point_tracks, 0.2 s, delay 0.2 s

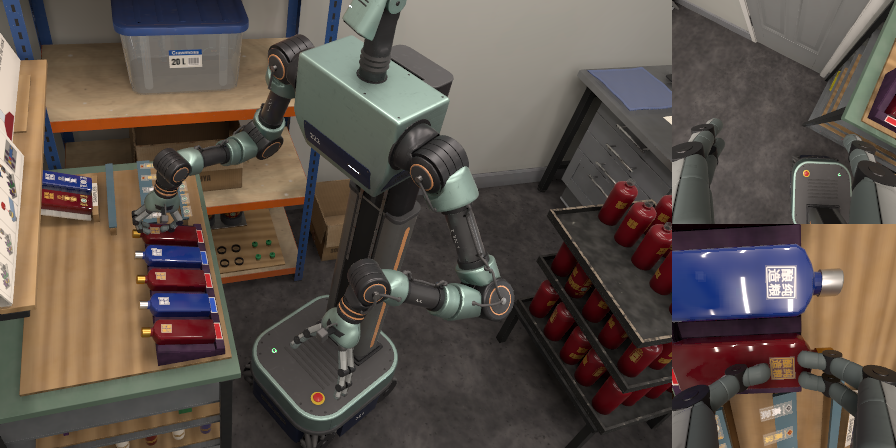R -497 19 1651, -37 70 61, -88 -6 -46, 26, tips 0 -22 129, 12 21 131, -12 21 131. L -37 302 1278, -43 81 40, -67 -59 45, 126, tips 0 75 145, 12 -74 147, -12 -74 147. Base. Camera 1331, 13 -69 -71
0: (162.1, 198.3, 1.578)
1: (162.0, 230.5, 1.662)
2: (144.9, 229.6, 1.641)
3: (0.000, -0.022, 0.129)
4: (0.012, 0.021, 0.131)
5: (-0.012, 0.021, 0.131)
10: (342.1, 323.8, 1.230)
11: (295.2, 342.3, 1.311)
12: (340.6, 390.1, 1.245)
13: (0.000, 0.075, 0.145)
14: (0.012, -0.074, 0.147)
15: (-0.012, -0.074, 0.147)
base: (0.000, 0.000, 0.000)

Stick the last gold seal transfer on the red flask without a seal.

0: (164.0, 196.8, 1.578)
1: (160.9, 229.2, 1.658)
2: (144.3, 227.5, 1.636)
3: (0.000, -0.022, 0.130)
5: (-0.012, 0.020, 0.131)
10: (342.0, 323.9, 1.230)
11: (295.1, 342.4, 1.311)
12: (340.6, 390.2, 1.245)
